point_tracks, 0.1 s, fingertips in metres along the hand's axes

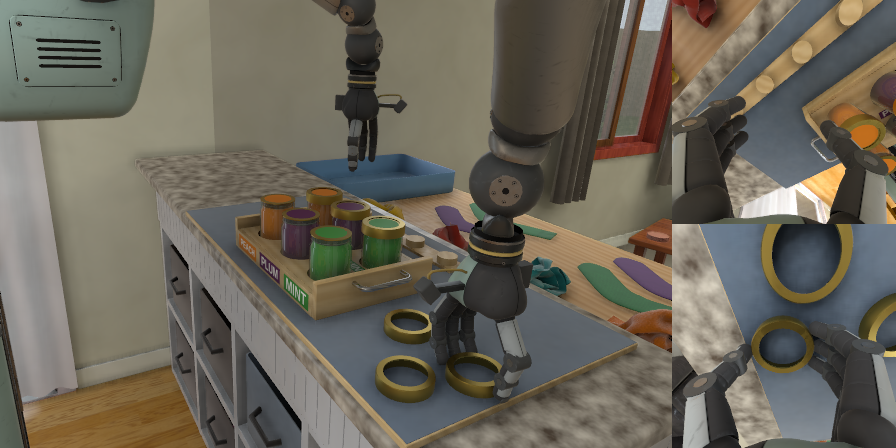R 173 175 629, -4 94 34, -42 -33 85, 69, tips 0 -46 145, 23 36 146, 0 41 147, -23 36 146. L 47 -142 1106, -4 94 33, -22 31 -92, 86, tips 0 53 145, 23 -51 146, 0 -51 147, -23 -51 146. Camera 399, 4 -94 -34
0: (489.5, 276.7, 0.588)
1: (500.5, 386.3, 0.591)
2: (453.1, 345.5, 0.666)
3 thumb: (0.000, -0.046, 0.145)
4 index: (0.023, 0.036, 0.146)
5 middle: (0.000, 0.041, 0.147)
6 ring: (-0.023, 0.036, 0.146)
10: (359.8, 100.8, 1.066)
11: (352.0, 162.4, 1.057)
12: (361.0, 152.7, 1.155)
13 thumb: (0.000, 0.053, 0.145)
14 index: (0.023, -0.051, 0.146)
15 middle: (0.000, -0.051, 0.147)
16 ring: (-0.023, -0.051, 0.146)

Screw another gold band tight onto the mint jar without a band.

0: (489.6, 277.0, 0.588)
1: (495.3, 382.1, 0.598)
2: (457.3, 349.4, 0.659)
3 thumb: (0.000, -0.028, 0.143)
4 index: (0.023, 0.030, 0.145)
5 middle: (0.000, 0.032, 0.146)
6 ring: (-0.023, 0.029, 0.145)
10: (359.9, 100.8, 1.067)
11: (352.1, 162.4, 1.057)
12: (361.1, 152.8, 1.156)
13 thumb: (0.000, 0.054, 0.144)
